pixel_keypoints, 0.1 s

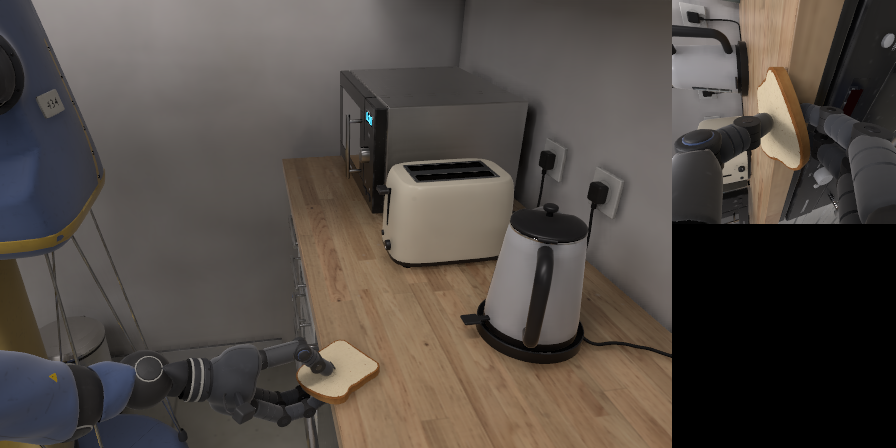R -30 247 824, 87 15 47, -32 90 30, 23, tips 0 -23 177, 15 23 178, -15 21 178. Camera 594, 0 -89 -45

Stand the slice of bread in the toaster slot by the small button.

R407730499483718500476743497t500506500i500496500m500495500
